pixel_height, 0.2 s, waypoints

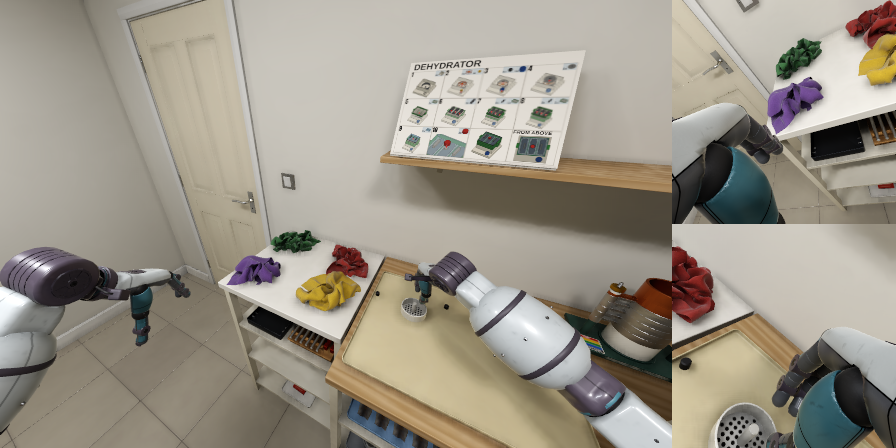R 298 575 572, 2 99 10, 23 -10 97, 28, tips 22 34 153, 33 82 154, 9 82 154. L -443 473 405, 0 100 0, -7 0 -100, 119, tips 21 14 152, 30 -130 154, 6 -130 154. Base. Camera 684, 0 47 88, 100 0 0

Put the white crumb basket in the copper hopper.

R417299077500500500501t499500500i500500500m500500500 L164311212500501500500 B500500500
